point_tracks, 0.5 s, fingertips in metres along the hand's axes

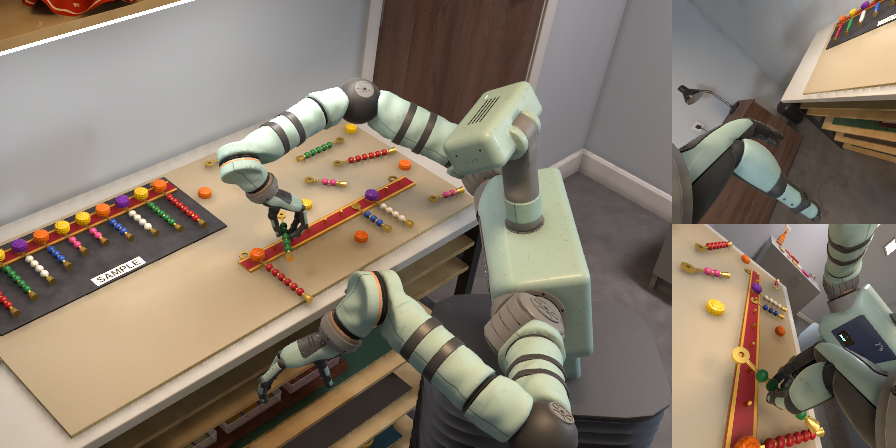R -100 15 1862, -9 78 61, 99 -2 17, 10, tips 13 27 105, 18 49 106, 3 50 105. L -58 243 1392, -9 79 61, 96 -10 26, 81, tips 13 10 103, 18 -89 104, 3 -90 105. Base. Camera 1227, 9 -79 -61
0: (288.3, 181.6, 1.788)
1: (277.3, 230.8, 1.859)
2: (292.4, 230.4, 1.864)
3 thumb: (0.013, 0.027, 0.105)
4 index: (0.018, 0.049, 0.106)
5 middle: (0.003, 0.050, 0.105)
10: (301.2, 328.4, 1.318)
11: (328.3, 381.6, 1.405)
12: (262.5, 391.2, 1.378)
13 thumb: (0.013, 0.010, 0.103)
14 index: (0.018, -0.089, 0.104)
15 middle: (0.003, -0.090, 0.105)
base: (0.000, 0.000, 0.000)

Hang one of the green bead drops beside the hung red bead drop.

0: (299.4, 197.2, 1.770)
1: (291.4, 248.1, 1.837)
2: (299.6, 244.6, 1.848)
3 thumb: (0.016, 0.045, 0.099)
4 index: (0.017, 0.036, 0.101)
5 middle: (0.003, 0.046, 0.102)
